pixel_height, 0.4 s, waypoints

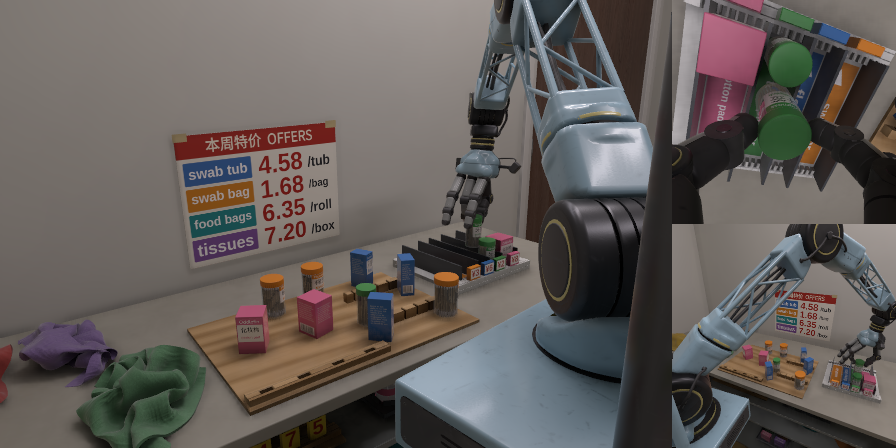R 347 356 1245, -11 99 -13, -64 -17 -75, 37, tips 0 -32 176, 30 95 176, 0 28 178, -30 94 176. Camera 499, -1 28 96, 100 4 0

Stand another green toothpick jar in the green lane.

R472225119500501501485t500509498i500500500m500488496r500501500
